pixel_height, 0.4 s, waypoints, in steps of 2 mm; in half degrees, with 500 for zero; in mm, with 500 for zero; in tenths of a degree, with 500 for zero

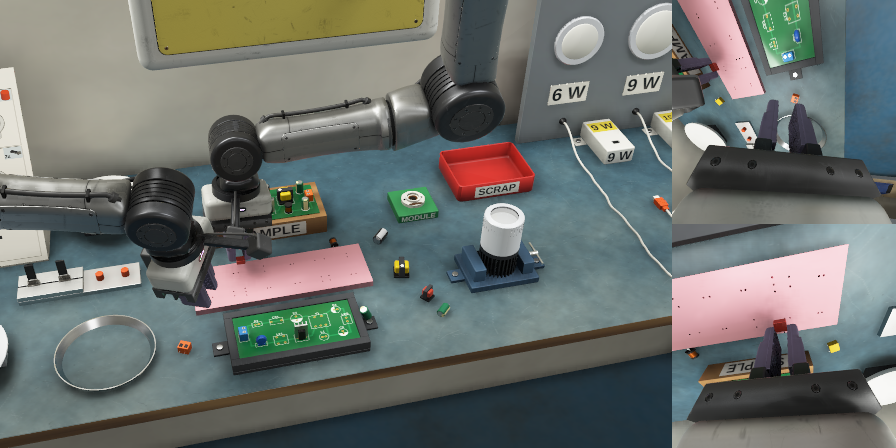R -150 830 950, -4 100 -8, -96 -6 -26, 12. L -181 758 783, 11 96 24, -22 26 -94, 17. Base. Camera 1703, 0 64 77, 100 0 0

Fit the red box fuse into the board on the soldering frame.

R241241452469531507488 L228264478540516488500 B500500500
